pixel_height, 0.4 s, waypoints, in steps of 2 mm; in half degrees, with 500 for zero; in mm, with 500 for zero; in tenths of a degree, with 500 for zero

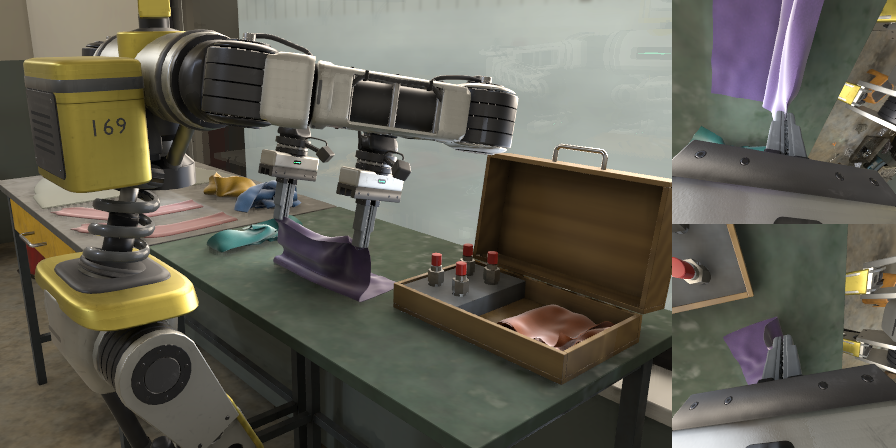R 39 336 1053, -18 97 -15, -74 -24 -63, 2. L -114 337 1234, -19 97 -15, -74 -24 -63, 2. Base. Camera 1207, 0 28 96, 100 1 0

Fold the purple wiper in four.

R353242435502500497498 L274214435502500497498 B500500500
